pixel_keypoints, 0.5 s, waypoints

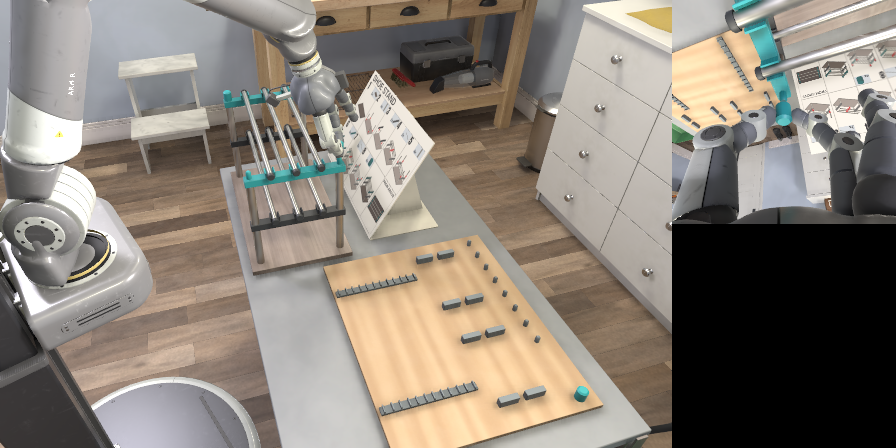R 3 -175 1112, 32 69 65, 6 -70 71, 16, tips 0 -21 176, 30 95 176, 0 18 178, -30 96 176. Base. Camera 900, -1 -76 -64

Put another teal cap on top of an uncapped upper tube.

R481316513500390516501382507t500505499i500500500m500493498r500500500 B500500500
